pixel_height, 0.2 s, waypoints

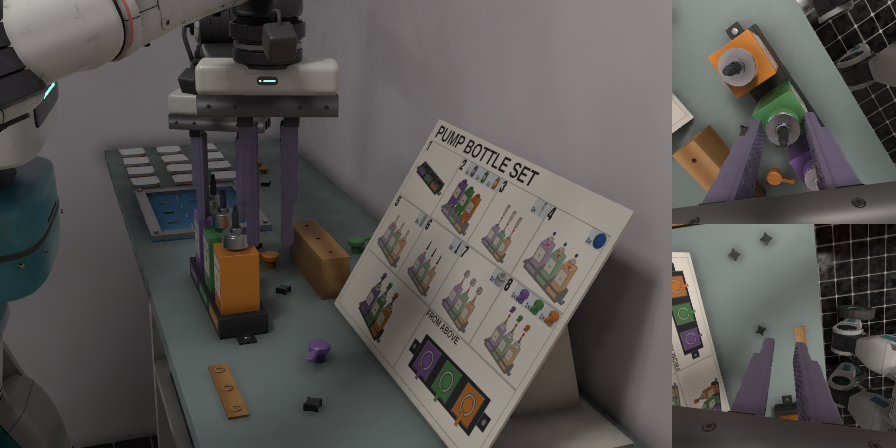R -61 280 774, 0 100 0, -100 0 -5, 21. L -152 370 1102, 0 100 0, -99 0 13, 43. Base. Camera 509, 1 33 94, 100 -2 0

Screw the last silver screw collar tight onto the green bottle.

R269230229 L222210139500500500480 B500500500
